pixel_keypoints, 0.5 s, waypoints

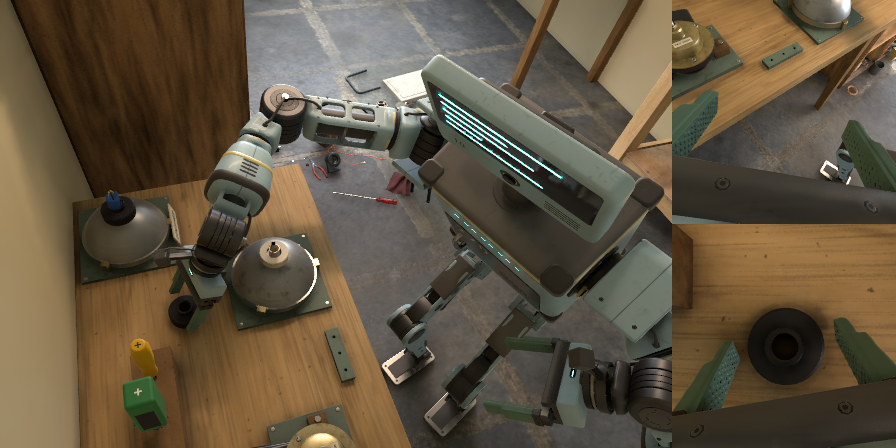R -302 164 1025, -47 71 52, -52 -70 49, 85. L 261 233 800, -77 5 64, 47 -63 62, 110. Base. Camera 1807, 9 -62 -78

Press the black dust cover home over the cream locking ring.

R370567509 L748738500
